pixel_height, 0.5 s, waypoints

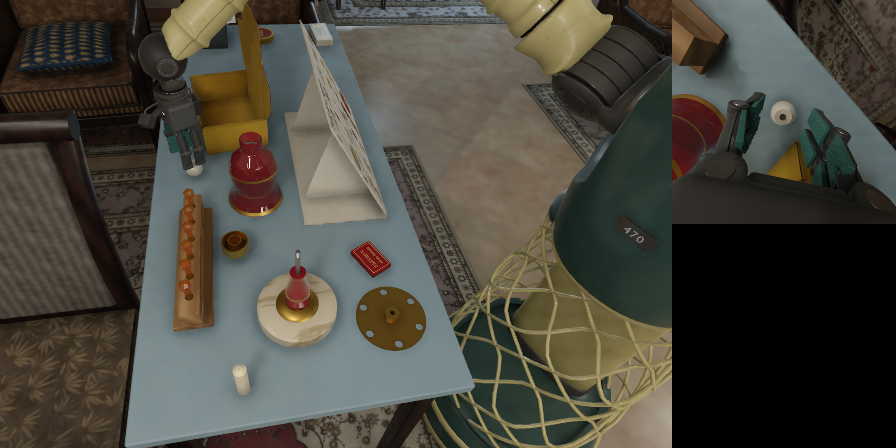R -293 677 776, 0 100 0, -61 0 80, 58. Base. Camera 747, 6 76 65, 100 -7 0

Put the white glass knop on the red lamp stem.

R193165024500500501500 B500500500
